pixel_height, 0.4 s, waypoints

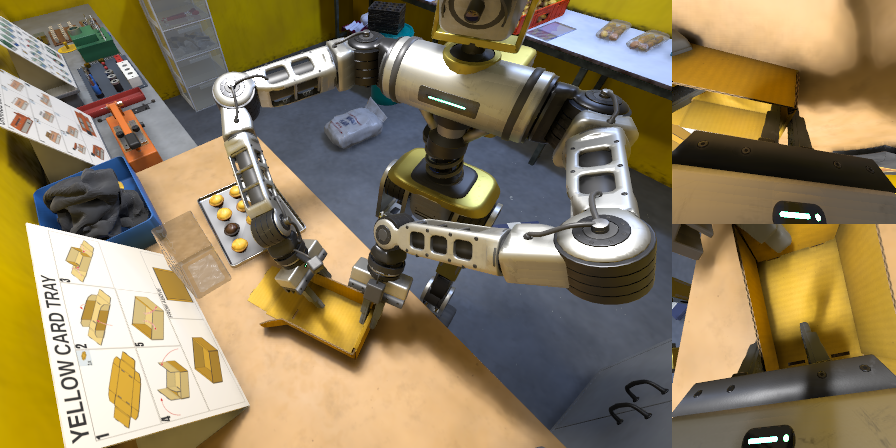R -55 671 329, 44 86 -24, -48 0 -88, 44. L 40 651 258, -22 88 -42, 89 0 -46, 12. Base. Camera 689, -3 79 62, 100 4 0

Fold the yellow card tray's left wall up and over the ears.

R324290026502500499499 L367319037500500500496 B500500500
